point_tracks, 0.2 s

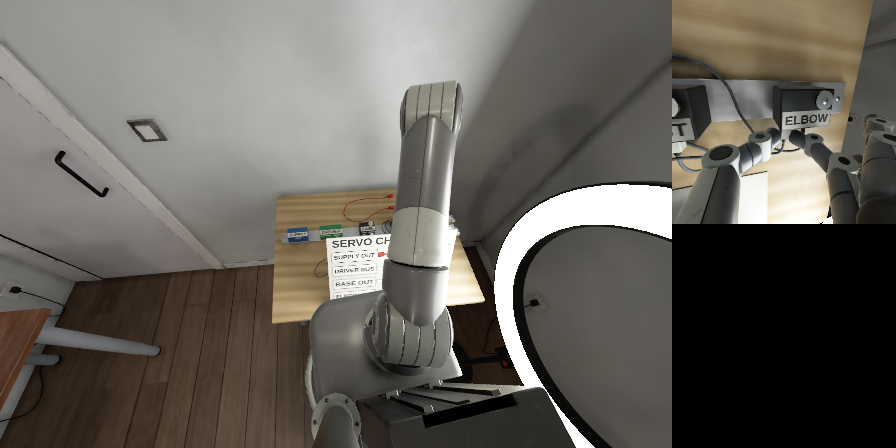R 393 33 1042, 29 47 84, 95 -22 -21, 8, tips 0 -16 175, 30 108 170, 0 16 177, -30 106 170. Base. Camera 940, 0 -53 -85
0: (428.6, 217.1, 0.942)
1: (424.2, 231.5, 1.045)
2: (431.1, 230.1, 1.040)
3: (0.000, -0.016, 0.175)
4: (0.030, 0.108, 0.170)
5: (0.000, 0.016, 0.177)
6: (-0.030, 0.106, 0.170)
base: (0.000, 0.000, 0.000)

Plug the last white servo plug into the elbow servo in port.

0: (428.3, 217.0, 0.943)
1: (425.2, 231.2, 1.045)
2: (430.1, 230.1, 1.041)
3: (0.000, 0.001, 0.167)
4: (0.030, 0.104, 0.173)
5: (0.000, -0.013, 0.163)
6: (-0.030, 0.100, 0.174)
